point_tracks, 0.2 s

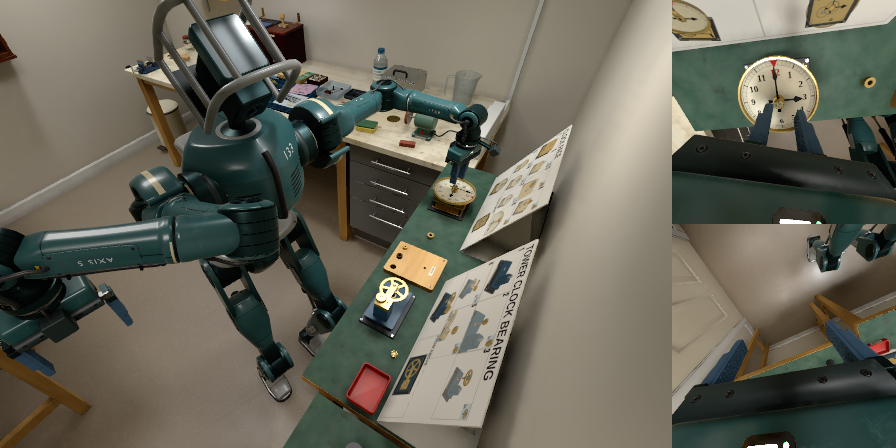R -402 191 563, 3 71 70, 72 -50 47, 110. L 392 -151 1119, 4 71 71, -78 46 -42, 31. Base. Camera 1671, -3 -71 -71
0: (40.4, 299.4, 0.479)
1: (42.2, 368.6, 0.533)
2: (127.4, 315.2, 0.594)
10: (465.0, 144.1, 1.035)
11: (451.5, 179.5, 1.109)
12: (461.5, 173.2, 1.130)
base: (0.000, 0.000, 0.000)

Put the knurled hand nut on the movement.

0: (40.5, 299.5, 0.479)
1: (42.3, 368.6, 0.533)
2: (127.4, 315.2, 0.594)
10: (463.7, 147.8, 1.003)
11: (449.6, 184.0, 1.077)
12: (460.1, 177.6, 1.098)
